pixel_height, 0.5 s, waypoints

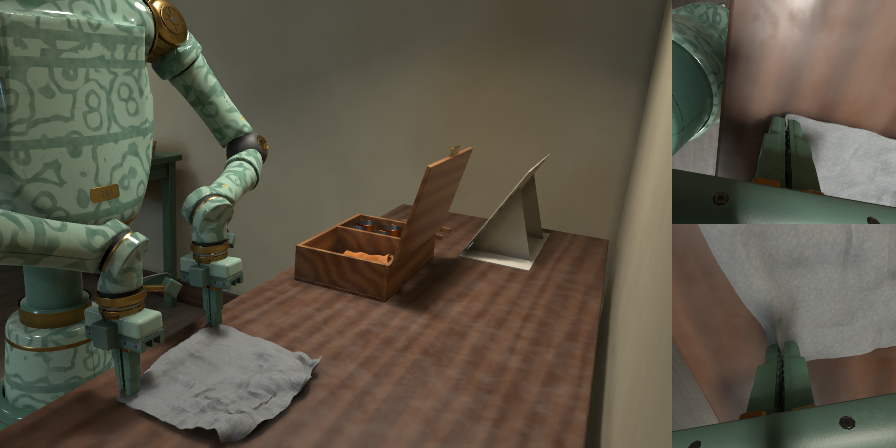R -280 493 769, 6 100 -4, 89 -7 -46, 3. L -201 492 1009, 7 100 -5, 89 -8 -44, 2. Base. Camera 516, 2 28 96, 100 -7 0

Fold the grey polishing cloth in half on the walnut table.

R129372043500500500501 L213317024500500500499 B500500500
